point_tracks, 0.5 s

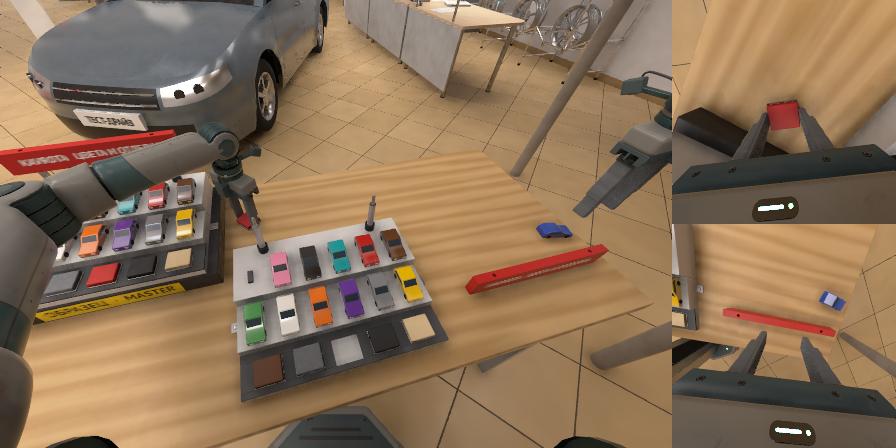R 516 -37 515, 0 67 74, 96 -22 20, 64. L -268 -16 789, 0 67 74, 83 42 -37, 55. Base. Head 0 48. Camera 597, 0 -67 -75
0: (651.9, 151.2, 0.425)
1: (580.5, 208.8, 0.506)
2: (612.8, 200.0, 0.523)
10: (234.9, 187.0, 0.700)
11: (255.0, 222.8, 0.775)
12: (237.7, 212.7, 0.803)
base: (0.000, 0.000, 0.000)
head: (0.001, 0.837)

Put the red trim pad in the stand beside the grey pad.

0: (651.8, 151.2, 0.425)
1: (580.5, 208.8, 0.507)
2: (612.8, 200.0, 0.523)
10: (237.5, 179.4, 0.666)
11: (257.4, 216.6, 0.744)
12: (240.9, 207.9, 0.767)
head: (-0.002, 0.837)
